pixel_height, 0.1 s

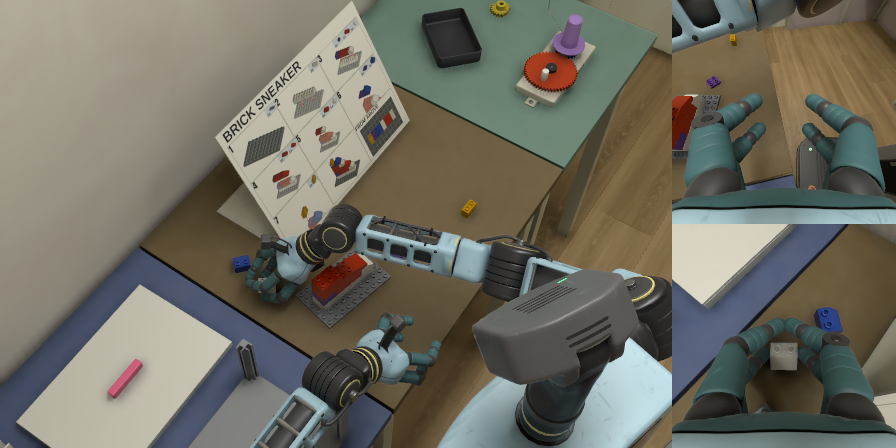R -170 1416 823, -70 71 -7, -10 0 100, 0, tips 19 -6 132, 19 8 132, -19 23 131, -19 -23 131. L 105 1296 638, 60 57 56, 68 0 -73, 44, tips 19 30 131, 19 -30 131, -19 -29 131, -19 30 131. Base. Camera 1446, -2 83 56, 100 2 0

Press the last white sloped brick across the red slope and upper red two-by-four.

R258278041t500505497i500491495m500490498r500511497 L414341150500500500501t500500500i500499500m500500500r500500500 B500500500
